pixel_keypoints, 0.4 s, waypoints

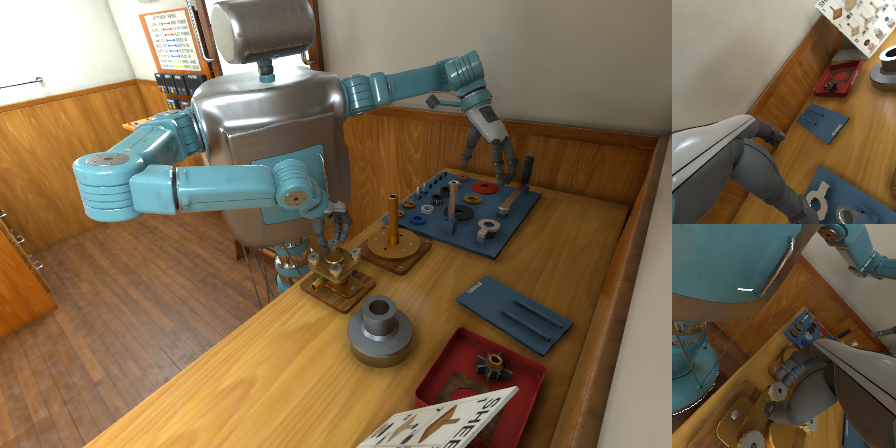R -7 40 794, 9 84 53, 62 -47 63, 34, tips 15 22 125, 24 71 126, 7 71 125. L 332 -121 777, 9 84 54, -43 -45 78, 96, tips 15 12 123, 24 -106 124, 6 -106 125. Base. Camera 1397, -9 -84 -54

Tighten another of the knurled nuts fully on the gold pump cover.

R489445488487525486503506492t500500500i500500500m500500500 L653339500t500500500i500501500m500500500 B500500500
